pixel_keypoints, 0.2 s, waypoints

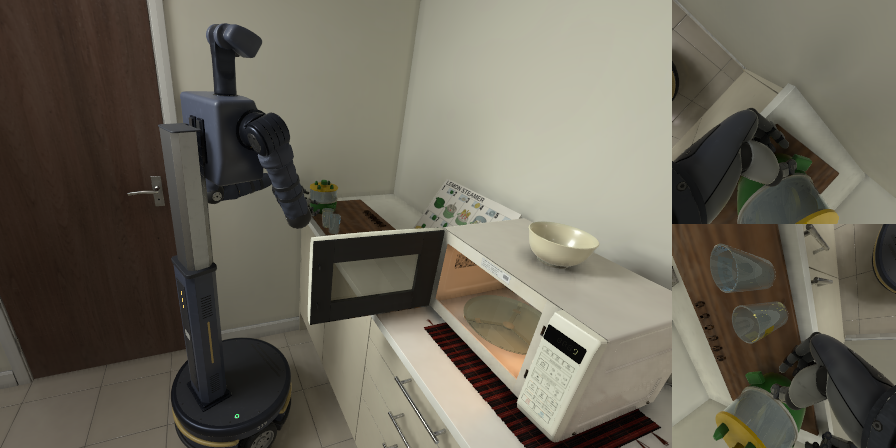R -91 -81 1682, 64 -15 76, 16 98 6, 10, tips 15 29 125, 15 64 125, 6 43 74, -10 41 66, -21 39 60. L -159 -149 1845, 89 5 46, 34 -74 -58, 10, tips 15 -30 124, 15 -64 125, 6 -44 74, -10 -40 66, -22 -39 59. Base. Camera 701, 6 -91 -41

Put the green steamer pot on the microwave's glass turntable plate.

R465478510484473507485477507t500500500i500500501m500500500r500500499l500500500 L447453500t500501501i500500499m500500500r500500499l500501500 B500500500
